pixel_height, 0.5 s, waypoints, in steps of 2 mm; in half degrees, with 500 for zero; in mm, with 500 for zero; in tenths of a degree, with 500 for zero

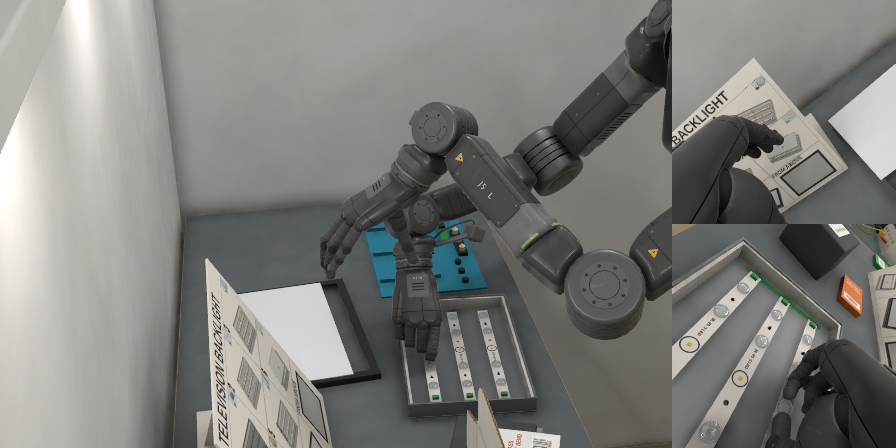R 97 1021 1508, 0 100 2, 3 2 -100, 6, tips 18 33 105, 18 62 107, 7 45 63, -10 42 56, -22 42 51. L 11 773 1381, 0 100 0, 100 0 9, 96, tips 15 12 123, 21 -106 124, 4 -106 125, -13 -107 122, -28 -104 102. Base. Camera 1827, -2 46 89, 100 5 0

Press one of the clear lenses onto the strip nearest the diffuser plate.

R427347408500500500505t500496501i500502500m500500506r500499503l500499503 L370259527 B500500500
